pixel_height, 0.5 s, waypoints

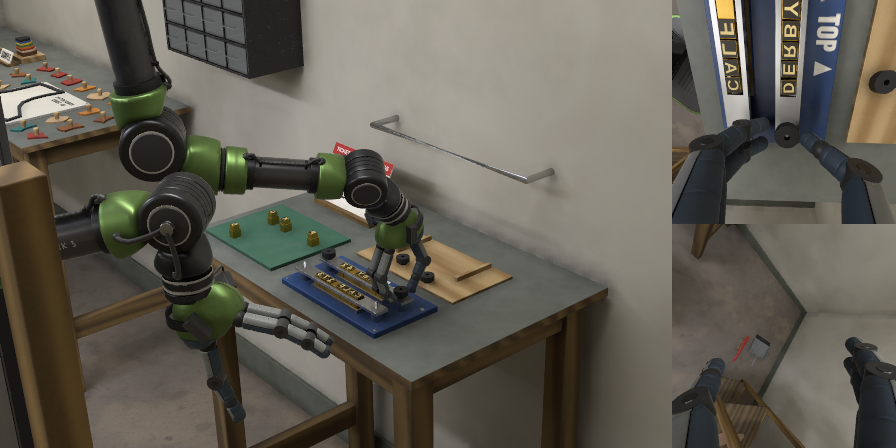R -99 659 1032, 67 74 -8, 74 -67 -9, 126, tips 0 -75 146, 12 74 147, -12 74 147. L 76 841 1588, -1 100 -1, 84 2 55, 32, tips 0 25 145, 12 -24 147, -12 -24 146. Base. Camera 888, -2 41 91, 100 4 0

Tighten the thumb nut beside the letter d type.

R276376229i500500500m500500500 L400287048501356500500t500500500i500500500m500500500 B500500500
